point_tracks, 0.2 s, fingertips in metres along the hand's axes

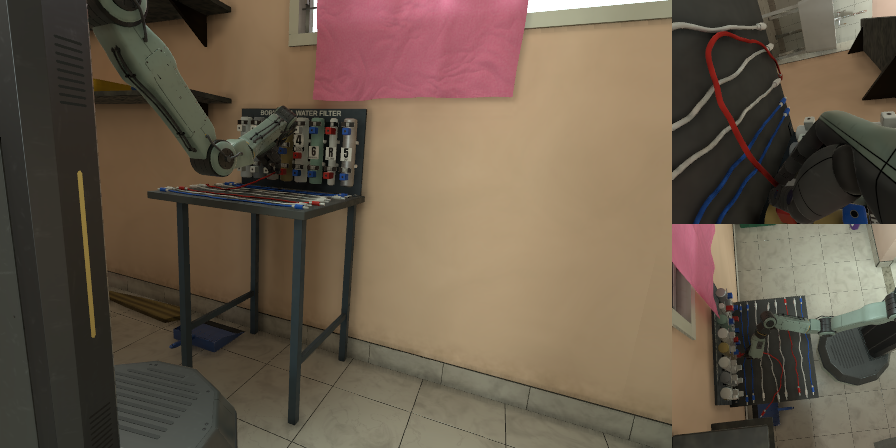R -245 -216 1444, 22 65 73, -91 -13 39, 0, tips 20 45 148, 22 66 151, 8 54 76, -14 51 68. Base. Camera 887, 5 -98 -20
0: (263.1, 145.4, 1.356)
1: (276.2, 169.5, 1.440)
2: (272.0, 169.2, 1.448)
3 thumb: (0.020, 0.045, 0.148)
4 index: (0.022, 0.066, 0.151)
5 middle: (0.008, 0.054, 0.076)
6 ring: (-0.014, 0.051, 0.068)
base: (0.000, 0.000, 0.000)

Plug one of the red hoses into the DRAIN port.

0: (262.7, 145.2, 1.353)
1: (275.9, 169.5, 1.436)
2: (271.7, 169.1, 1.444)
3 thumb: (0.020, 0.043, 0.147)
4 index: (0.022, 0.069, 0.149)
5 middle: (0.008, 0.053, 0.085)
6 ring: (-0.014, 0.048, 0.075)
